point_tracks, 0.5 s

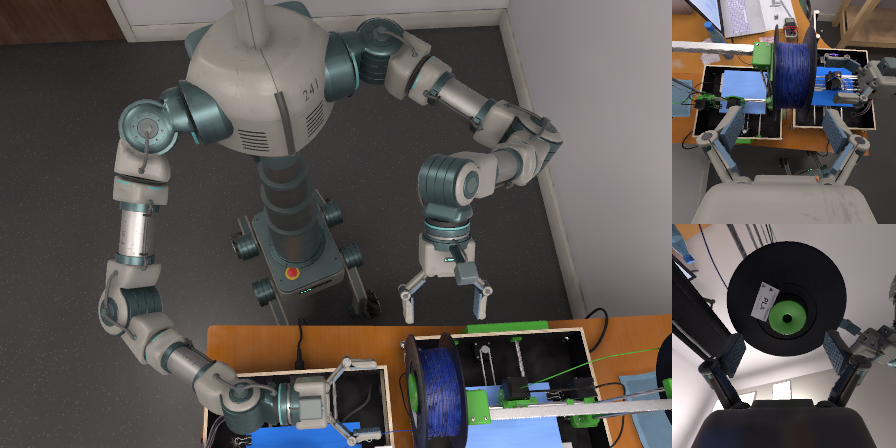R 69 282 825, 100 -6 1, -6 -99 10, 96. L 166 144 782, 4 94 35, -100 5 -2, 96. Base. Camera 2009, -1 -42 -91
0: (303.7, 401.4, 0.823)
1: (380.1, 434.0, 0.819)
2: (375.3, 360.4, 0.831)
10: (445.2, 244.7, 0.741)
11: (405.3, 318.9, 0.781)
12: (480.3, 314.5, 0.784)
base: (0.000, 0.000, 0.000)

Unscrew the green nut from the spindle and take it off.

0: (317.4, 397.8, 0.824)
1: (393.1, 424.0, 0.820)
2: (389.6, 364.4, 0.830)
10: (445.3, 244.9, 0.741)
11: (405.4, 319.1, 0.782)
12: (480.4, 314.6, 0.784)
